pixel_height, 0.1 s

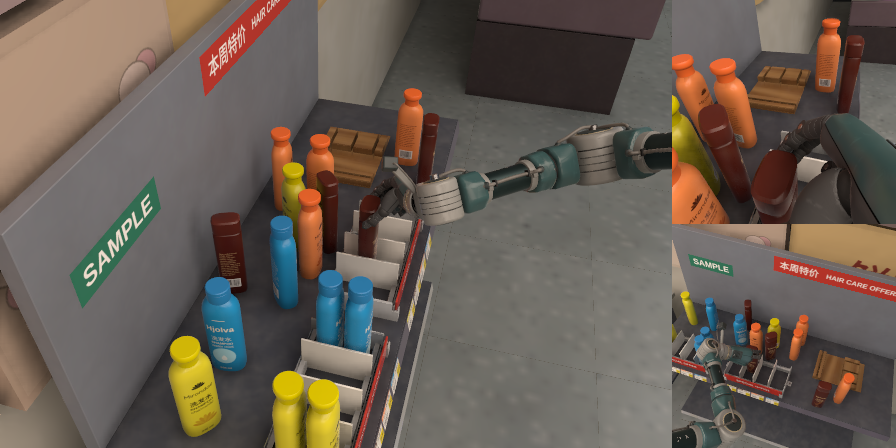R 82 789 954, -61 77 20, 28 -2 96, 67, tips 15 6 124, 23 88 125, 6 88 125, -10 40 66, -21 39 59. Base. Camera 975, 1 65 76, 100 -1 0

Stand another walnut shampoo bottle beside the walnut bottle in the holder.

R376202205500500500504t500497500i500503500m500503500r500500500l500500500 B500500500
